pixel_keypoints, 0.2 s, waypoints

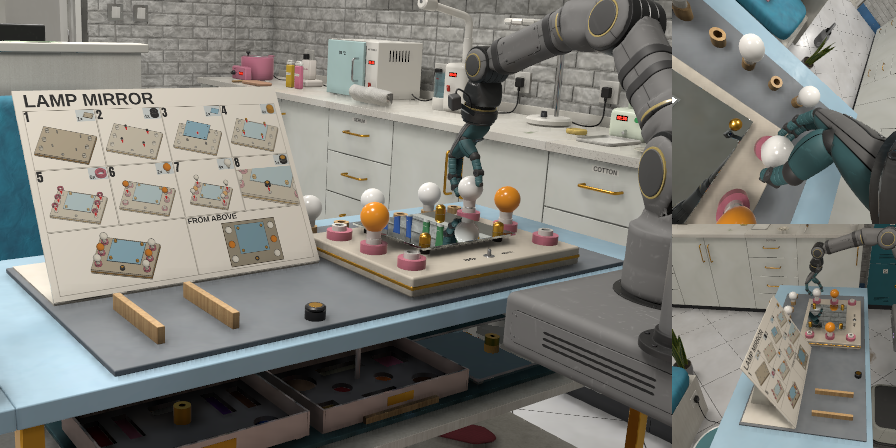R 241 -69 1527, 15 97 -19, -38 24 89, 49, tips 13 8 105, 20 69 106, 5 70 105. Base. Camera 1234, 4 -97 -24

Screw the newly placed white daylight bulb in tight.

R607349484646433509616450490t500500500i500500500m500501500 B500500500
